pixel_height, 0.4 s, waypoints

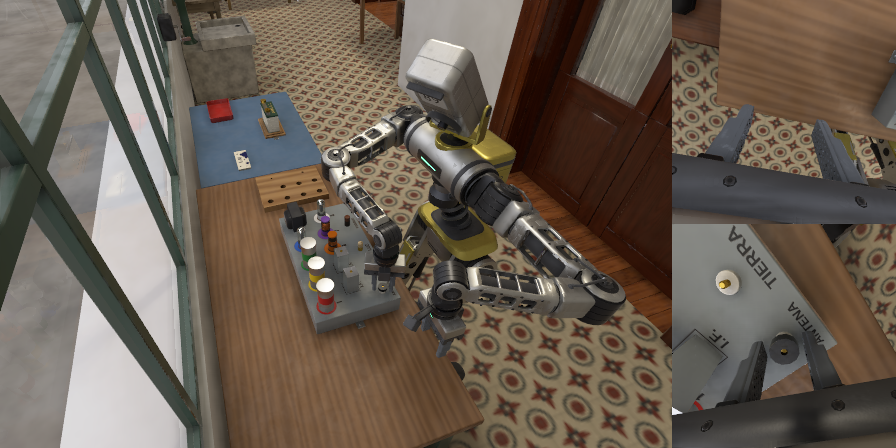R 120 938 727, 0 100 0, 99 0 -13, 37. L 206 813 480, 0 100 0, -33 0 95, 60. Base. Camera 1020, -1 69 73, 100 2 0

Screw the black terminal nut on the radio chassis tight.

R382285083500468500489 L433338208
